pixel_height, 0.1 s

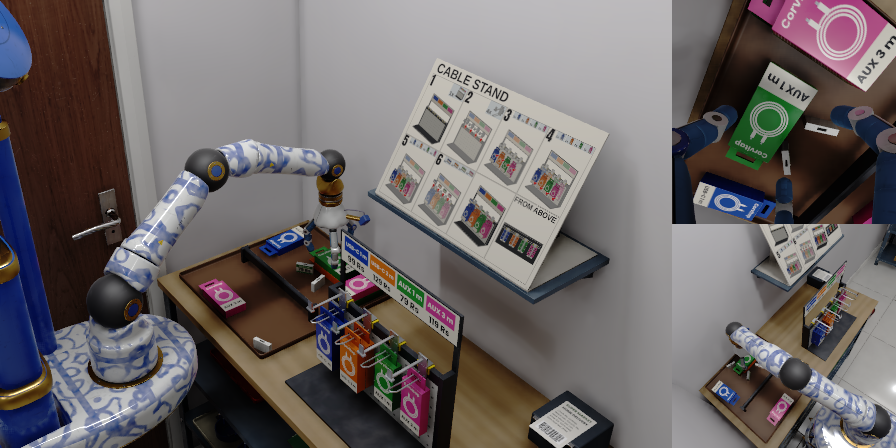R -6 1202 1746, 1 100 0, -79 1 -61, 95, tips 0 -56 147, 48 28 147, -48 28 147. Base. Camera 1290, 0 54 84, 100 0 0

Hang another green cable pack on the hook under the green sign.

R331258061500500500495t500504500i497498500m503498500
